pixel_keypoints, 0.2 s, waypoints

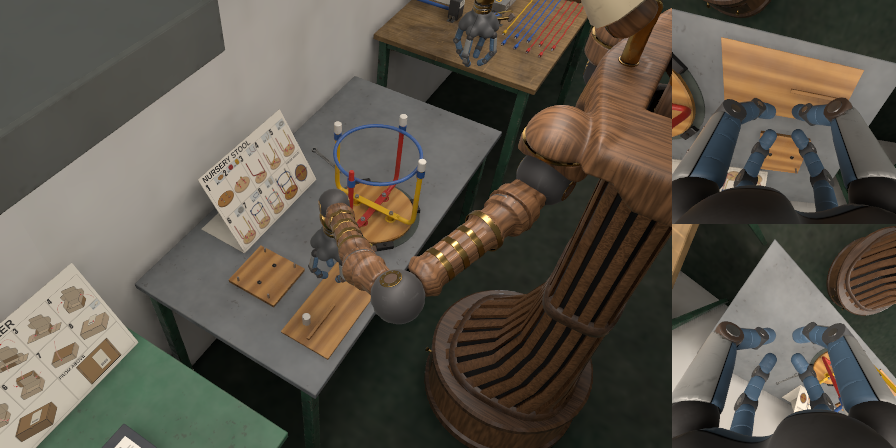R 474 -577 2087, -1 66 75, -57 62 -54, 40, tips 0 -30 179, 30 0 179, 0 30 179, -30 0 179. L -4 135 1757, 0 66 75, 40 69 -60, 40, tips 0 29 178, 30 0 179, 0 -30 178, -30 0 179. Base. Camera 1579, 1 -66 -75

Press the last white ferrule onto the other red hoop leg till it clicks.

R640205500639244501629258499t500500500i500500500m500500500r500500500 L486551500491601499483575502t500501500i500500500m500499500r500500499 B500500500
